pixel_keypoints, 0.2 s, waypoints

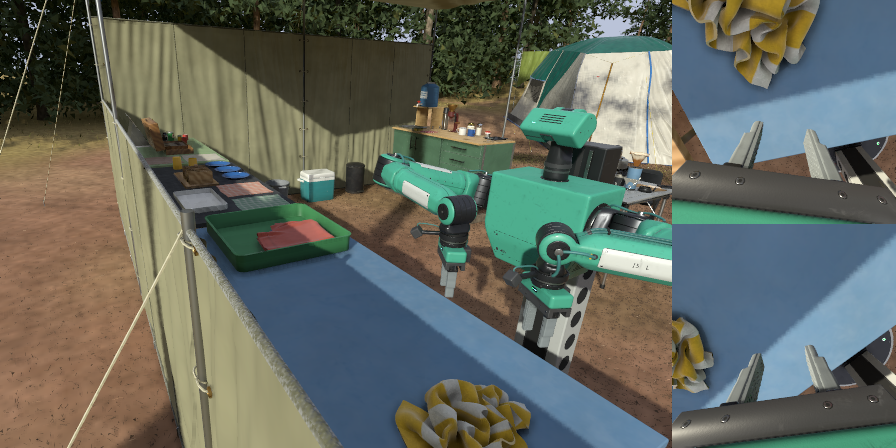R 287 162 1058, -2 94 35, 6 -34 94, 50. L 428 233 876, -3 94 35, -11 -35 93, 50. Base. Camera 670, 3 -94 -34

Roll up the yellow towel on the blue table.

R615528500 L708586500 B502536497
